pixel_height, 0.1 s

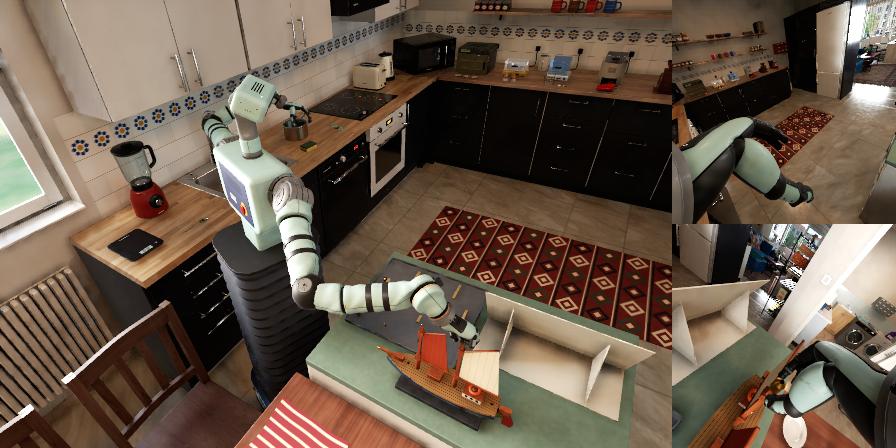R 266 871 659, 12 98 18, 83 0 -56, 14, tips 13 21 104, 13 58 105, 5 36 62. L -204 684 1768, 32 82 -47, -83 0 -56, 62, tips 13 -2 105, 20 -77 106, 5 -77 106. Base. Camera 1164, -4 58 81, 100 7 0

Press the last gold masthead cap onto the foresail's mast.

R462340296500500500501t500500500i500500500m500500501 L302121479500500500501t500500500i500500500m500500500 B500500500
